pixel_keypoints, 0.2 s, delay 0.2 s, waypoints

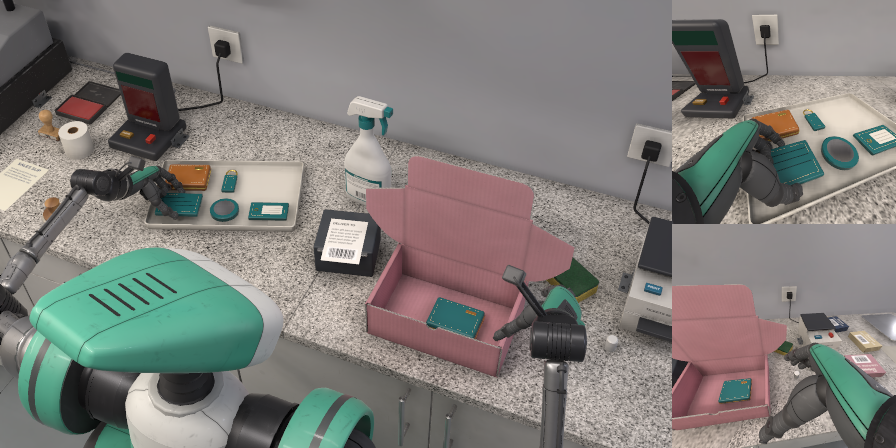R 301 144 1328, -33 27 91, 76 -49 42, 96, tips 15 -12 123, 21 106 124, 4 106 125, -13 107 122, -28 104 102. L -350 -48 1830, 61 59 54, -8 71 -70, 40, tips 16 -9 125, 15 -85 126, 6 -44 65, -9 -41 57, -21 -39 52. Base. Camera 1295, -5 -69 -72

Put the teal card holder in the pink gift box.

R730613499 L309385454349450458352429453t500486499i501513499m500499498r500500499l500500500 B500500500
